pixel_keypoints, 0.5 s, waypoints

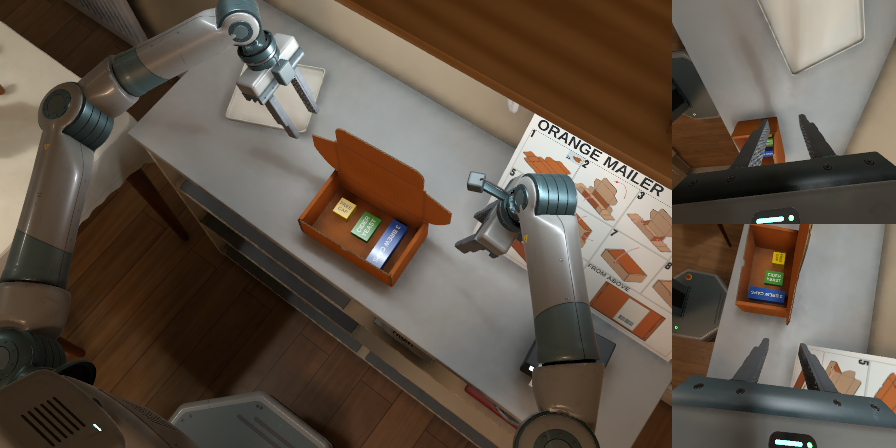R 244 14 1190, -20 19 96, 57 -78 27, 55. L -66 -205 1314, 37 54 76, 56 -78 28, 55. Base. Camera 1263, -9 -39 -92

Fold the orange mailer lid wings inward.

R664490500624535500645486500 L443269504480312504458354504 B500500500
